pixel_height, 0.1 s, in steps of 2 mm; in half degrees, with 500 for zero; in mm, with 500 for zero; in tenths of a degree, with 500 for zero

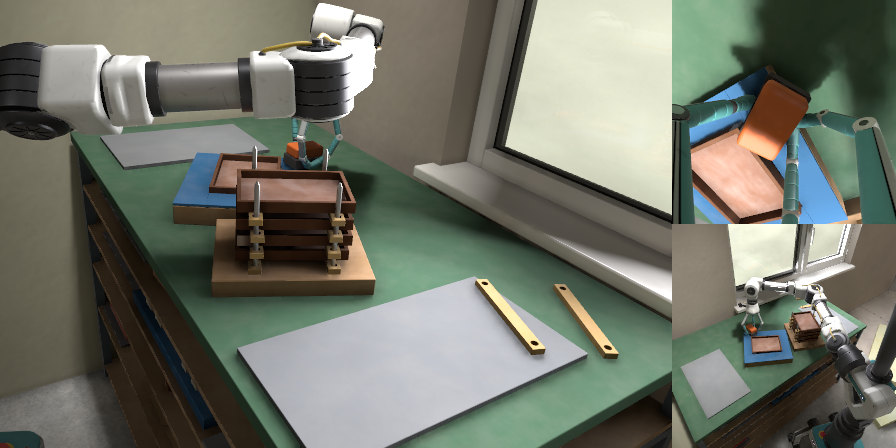R -30 434 1177, -11 99 3, 57 9 -82, 36, tips 0 -42 199, 5 15 194, -4 15 194. Base. Camera 1290, 4 44 90, 100 -8 0

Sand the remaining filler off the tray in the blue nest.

R301164428501501500485t500534491i486480491m513480491 B500500500
